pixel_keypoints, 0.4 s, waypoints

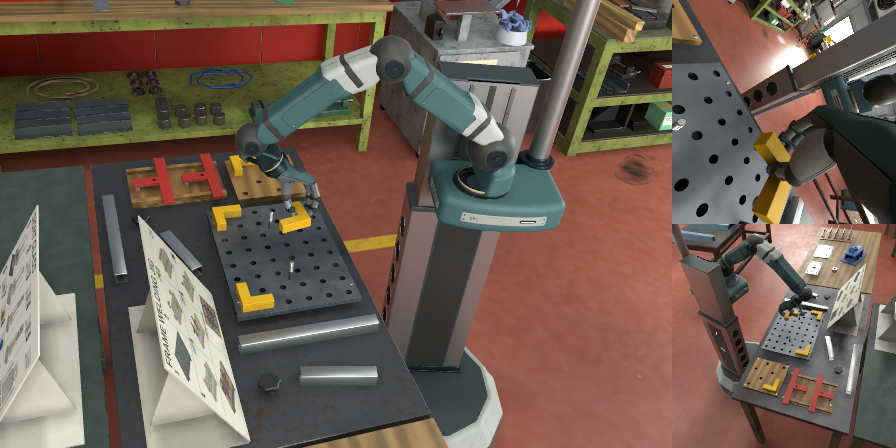R -85 -29 1720, 5 92 39, 88 -22 41, 18, tips 16 29 124, 23 62 125, 7 62 125. Base. Camera 1196, 10 -78 -61

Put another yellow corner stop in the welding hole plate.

R461410501460482502468479498t501527490i499486495m499487494 B611500497
